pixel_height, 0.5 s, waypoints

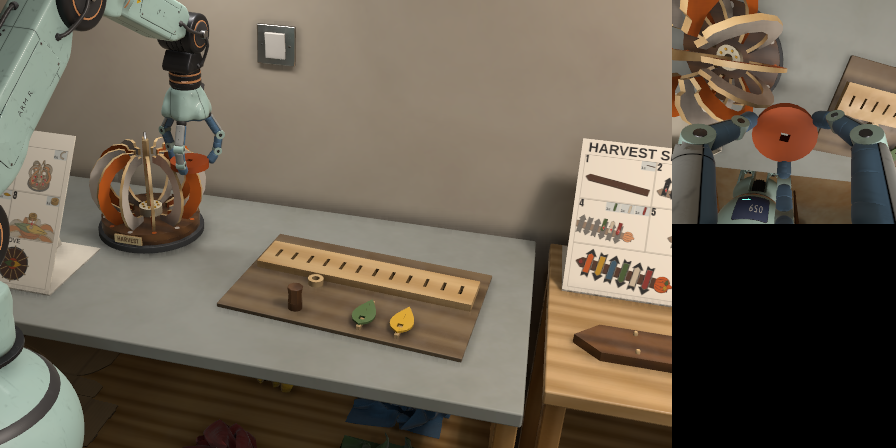R -268 621 1482, -1 100 1, 81 1 -59, 69, tips 0 -41 147, 37 22 146, -37 21 146. Base. Camera 831, 1 45 89, 100 -3 0

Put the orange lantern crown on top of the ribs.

R143116260499487499485t500516496i480488494m520488494 B500500500
